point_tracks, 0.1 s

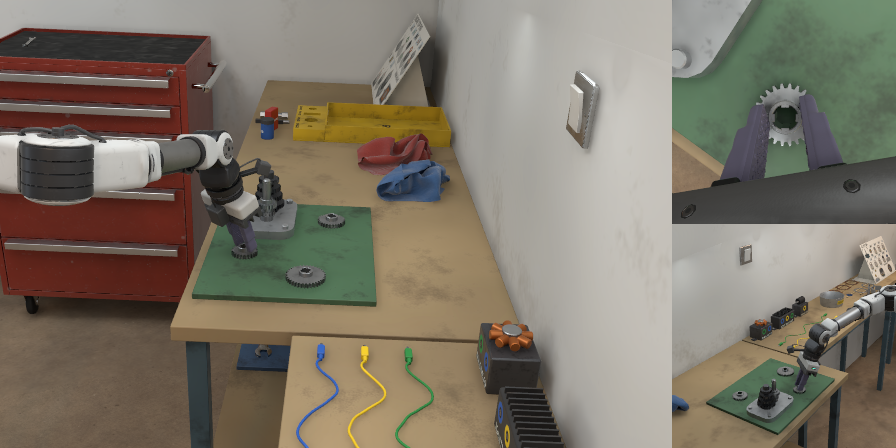R -179 35 1476, 19 75 63, 74 31 -59, 26. Camera 699, 4 -91 -42
0: (226.5, 193.0, 1.401)
1: (236.0, 236.9, 1.490)
2: (251.7, 244.4, 1.463)

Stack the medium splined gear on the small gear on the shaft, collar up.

0: (226.8, 181.3, 1.394)
1: (240.7, 228.2, 1.476)
2: (247.6, 231.4, 1.464)
